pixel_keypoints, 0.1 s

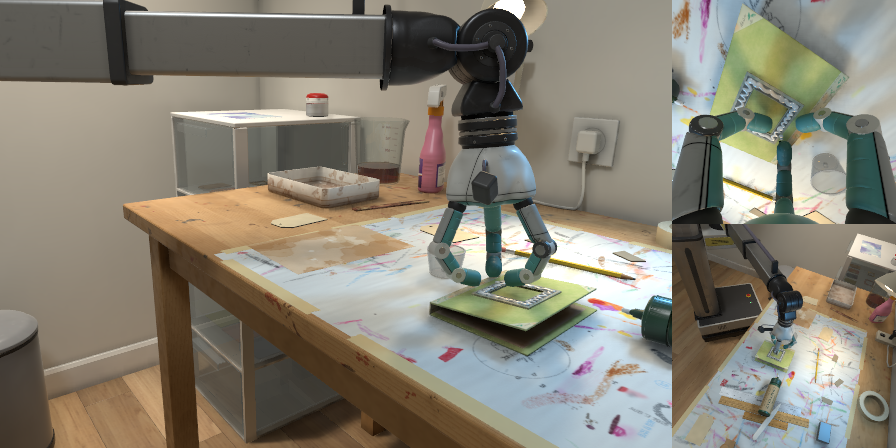R 173 64 578, 9 98 16, -66 -7 75, 30, tips 0 -23 132, 20 11 133, -20 12 133. Camera 241, 2 -96 -27

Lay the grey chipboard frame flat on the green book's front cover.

R652385488676554490639547485t500500500i500500500m500500500
